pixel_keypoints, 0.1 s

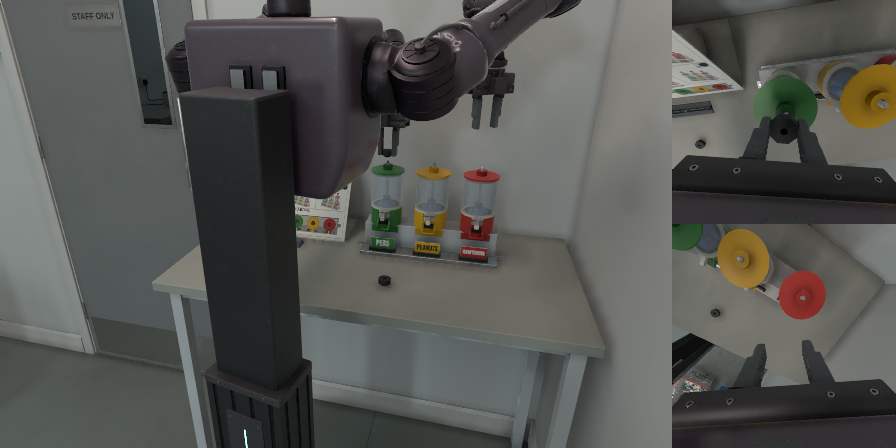R 374 -252 1161, 1 92 40, 94 -14 30, 43. L 146 -207 1314, 2 92 39, 88 17 -44, 31. Base. Camera 1491, -2 -92 -39

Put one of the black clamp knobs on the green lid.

R652274500 L552327501554392506548390496 B500500500
